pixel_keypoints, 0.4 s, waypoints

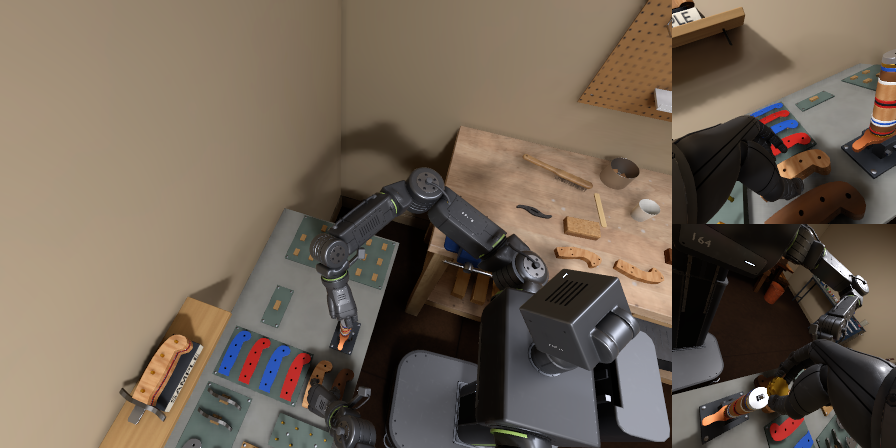R 28 226 922, 1 52 85, 31 81 -50, 20, tips 12 23 104, 20 55 106, 5 56 105, -9 35 47, -18 35 43. L -27 425 957, 11 14 98, 93 34 -15, 24, tips 13 -14 104, 13 -64 106, 6 -36 62, -8 -34 55, -18 -33 50. Base. Camera 1122, -1 -51 -86

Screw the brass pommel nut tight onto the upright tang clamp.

R510610512508626507512640515t501515496i499492498m500494498r500500500l500500500 L482762500497744500481734500t500500500i500500500m500500500r500500499l500500500 B500500500
